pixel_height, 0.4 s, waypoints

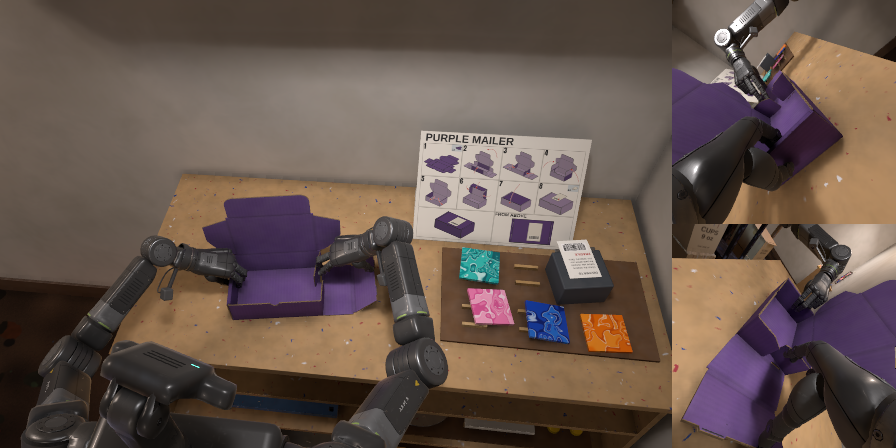R -36 1181 812, -5 97 24, -100 -6 1, 96, tips 13 -20 120, 24 106 124, 6 106 125, -10 40 66, -22 39 60. L -322 1201 795, 20 96 18, -98 20 2, 5, tips 15 -38 123, 23 -57 124, 6 -57 124, -11 -43 56, -22 -42 50. Base. Camera 1241, -4 77 63, 100 5 0

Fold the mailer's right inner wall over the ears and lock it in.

R362262082500500501500t503513505i500500500m500500500r500500500l500500500 L234286020496500501495t502487496i499505498m500505498r501501500l500500500 B500500500
